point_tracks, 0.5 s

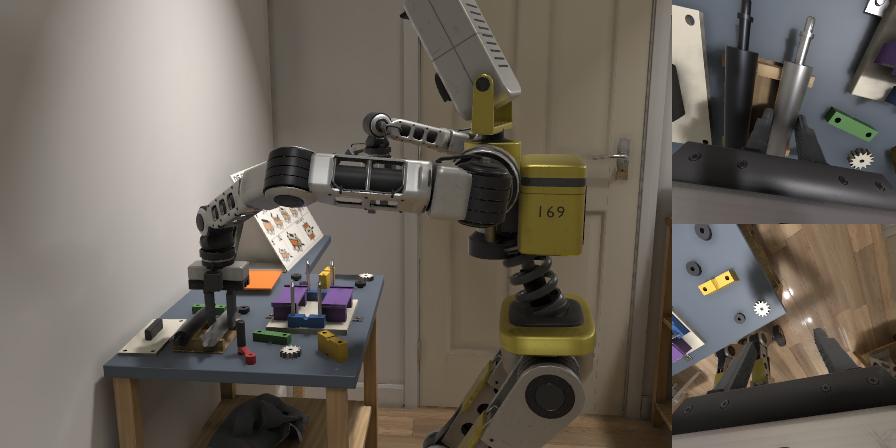R 109 -47 1735, 3 98 21, 42 -20 88, 75. L -229 196 1345, 2 98 21, 99 1 -15, 29. Base. Camera 511, -2 -98 -21
0: (376.6, 158.5, 1.709)
1: (370.3, 208.1, 1.693)
2: (383.8, 201.5, 1.777)
10: (217.2, 263.0, 1.319)
11: (232.6, 321.0, 1.341)
12: (209.0, 320.3, 1.348)
base: (0.000, 0.000, 0.000)

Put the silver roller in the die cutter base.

0: (376.6, 158.5, 1.709)
1: (370.2, 208.1, 1.693)
2: (383.7, 201.5, 1.777)
10: (216.7, 243.9, 1.312)
11: (225.1, 302.3, 1.336)
12: (215.4, 302.0, 1.339)
